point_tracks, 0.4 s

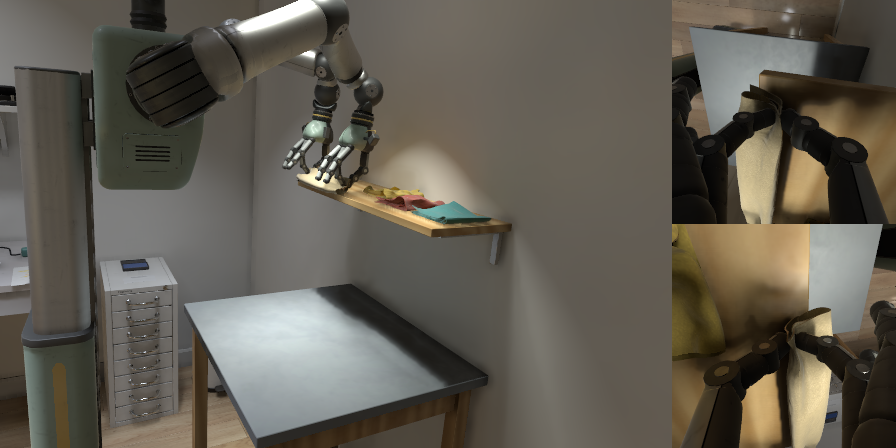R 34 -112 1257, -21 97 14, -85 -11 -51, 1, tips 0 -2 143, 23 78 145, 0 17 145, -23 77 145. L -73 -164 1451, -20 97 14, 85 10 52, 1, tips 0 4 143, 23 -78 145, 0 -14 145, -23 -87 142. Base. Camera 560, 7 -97 -22
0: (357.8, 135.1, 1.241)
1: (351.1, 181.1, 1.262)
2: (344.4, 179.8, 1.252)
3: (0.000, -0.002, 0.143)
4: (0.023, 0.078, 0.145)
5: (0.000, 0.017, 0.145)
6: (-0.023, 0.077, 0.145)
10: (318.7, 129.3, 1.433)
11: (313.9, 169.3, 1.456)
12: (307.9, 168.2, 1.445)
13: (0.000, 0.004, 0.143)
14: (0.023, -0.078, 0.145)
15: (0.000, -0.014, 0.145)
16: (-0.023, -0.087, 0.142)
base: (0.000, 0.000, 0.000)

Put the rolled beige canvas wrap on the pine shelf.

0: (363.0, 137.4, 1.250)
1: (356.8, 183.1, 1.272)
2: (350.5, 182.0, 1.262)
3: (0.000, 0.019, 0.130)
4: (0.023, 0.077, 0.146)
5: (0.000, -0.018, 0.126)
10: (324.0, 131.3, 1.442)
11: (319.4, 171.0, 1.466)
12: (313.6, 170.1, 1.456)
13: (0.000, -0.017, 0.130)
15: (0.000, 0.020, 0.125)
16: (-0.023, -0.089, 0.140)
